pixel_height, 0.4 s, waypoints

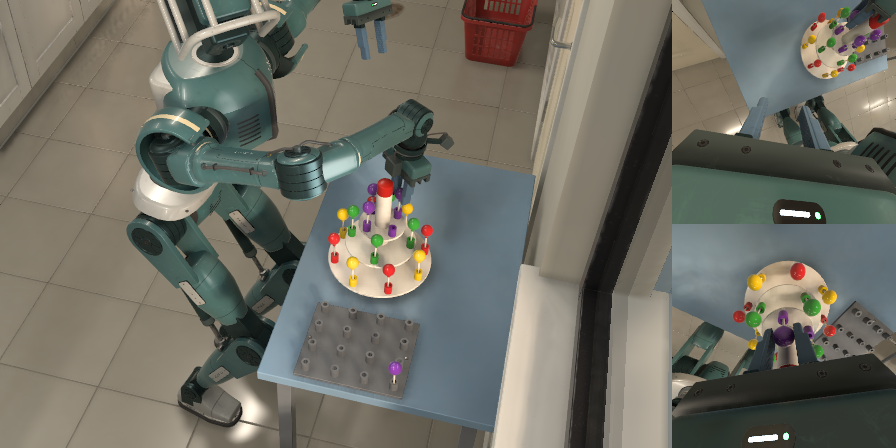R 165 1371 1408, -6 100 -2, 52 2 -86, 27. L 109 1223 1723, 18 91 -38, -72 -15 -68, 44. Base. Camera 1577, 1 72 69, 100 -2 0

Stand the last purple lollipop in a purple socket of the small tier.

R400192211500500500515 L373050353
